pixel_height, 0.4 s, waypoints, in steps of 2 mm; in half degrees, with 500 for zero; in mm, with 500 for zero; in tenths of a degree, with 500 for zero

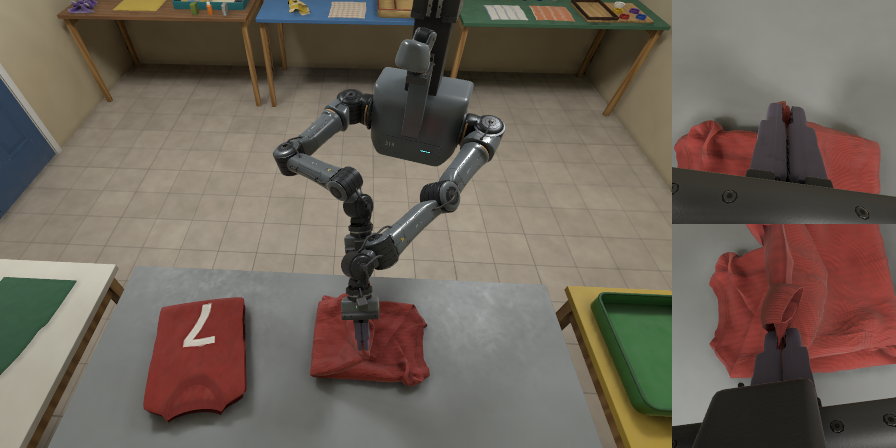R 80 945 599, 9 75 -65, -98 17 6, 5. L 67 950 390, 7 69 -72, -98 18 7, 6. Base. Camera 1937, 0 76 65, 100 0 0

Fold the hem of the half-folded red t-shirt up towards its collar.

R363274496500500500499 L361343494500500500498 B500499500
